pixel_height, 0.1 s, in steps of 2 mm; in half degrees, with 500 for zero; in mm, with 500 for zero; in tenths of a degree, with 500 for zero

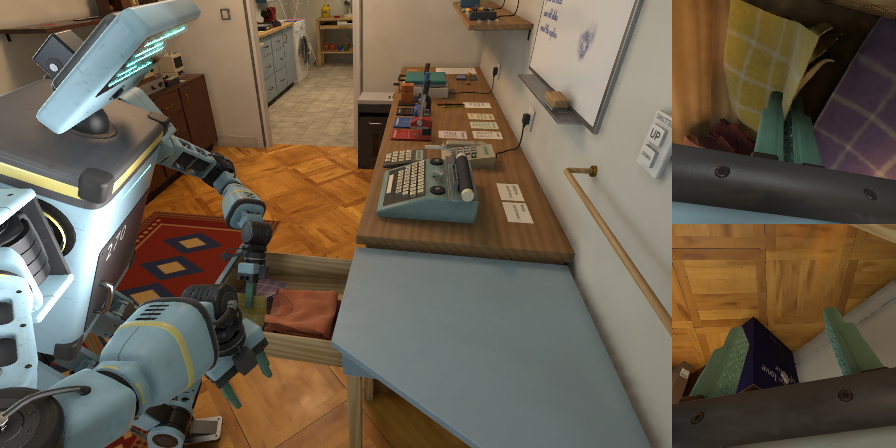R -185 649 446, 17 98 -3, 65 -9 76, 66. L -282 806 824, -11 81 -57, 15 58 80, 4. Base. Camera 1459, -2 55 84, 100 4 0

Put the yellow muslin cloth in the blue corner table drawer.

R250385405 L249303326499500500496 B500500500
